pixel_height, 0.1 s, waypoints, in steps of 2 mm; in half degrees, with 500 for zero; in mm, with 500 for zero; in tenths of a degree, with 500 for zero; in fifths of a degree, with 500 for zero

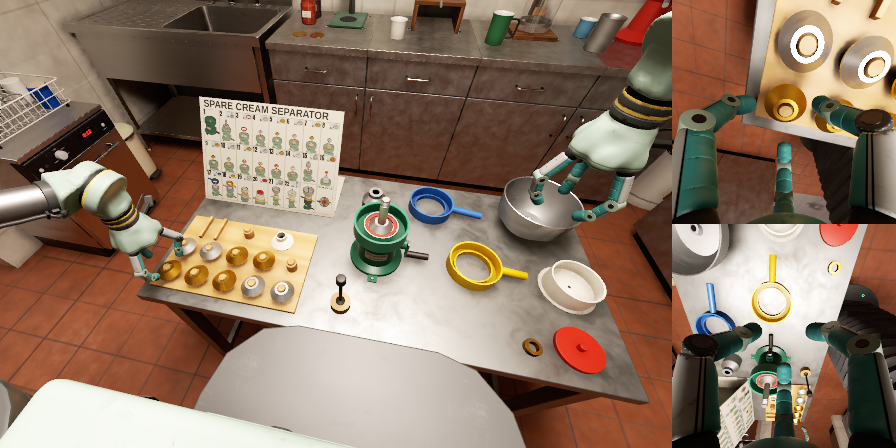R 383 340 338, 0 100 0, -61 0 -79, 53, tips 0 -35 147, 30 17 146, -30 18 147. L -424 580 368, 0 100 0, 83 0 56, 66, tips 0 41 147, 36 -20 147, -35 -20 147. Base. Head 11 50. Camera 1410, 0 77 64, 100 0 0

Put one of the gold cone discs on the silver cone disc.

R561198535500500500501t500500500i500500500m499500500 L166266399500499499499t500500500i500500500m500500500 B500500499 E499500
